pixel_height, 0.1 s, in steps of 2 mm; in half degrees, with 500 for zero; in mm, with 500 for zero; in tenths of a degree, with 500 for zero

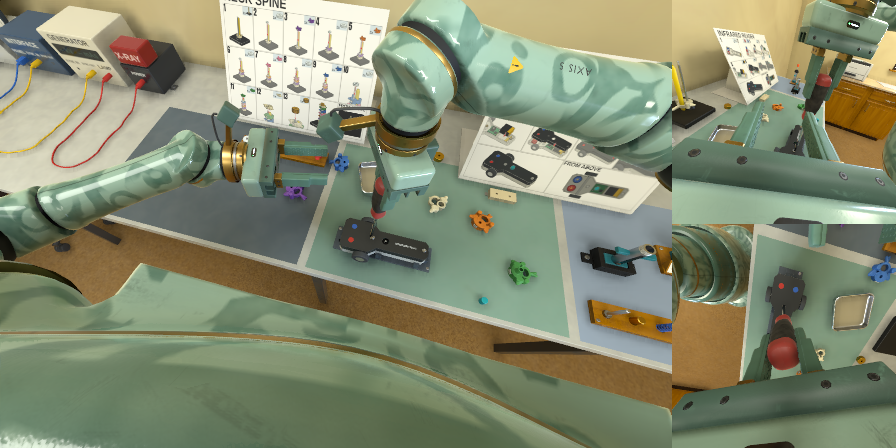R 77 345 226, 0 100 0, -19 0 98, 28. L -26 348 287, 100 7 2, 1 2 -100, 50. Base. Camera 1361, 0 90 45, 100 0 0

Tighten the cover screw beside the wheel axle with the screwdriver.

R384193508500439500472 L320164507500500500500 B500500500
